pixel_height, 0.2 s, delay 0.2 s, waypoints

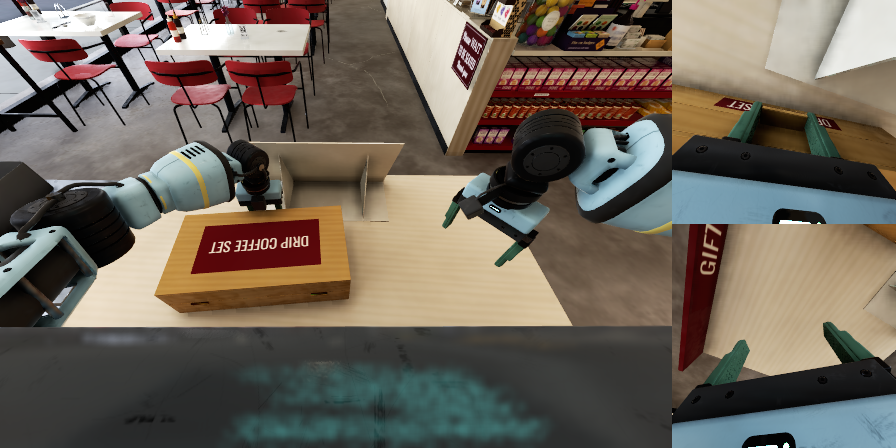R 267 391 272, 0 100 0, -63 0 77, 104. L -202 554 472, 0 100 4, 100 0 8, 60. Base. Head 0 52. Camera 626, 0 78 62, 100 0 0

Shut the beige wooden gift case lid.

R472238235500500500500 L267216070501500501528 B500500500 E499500
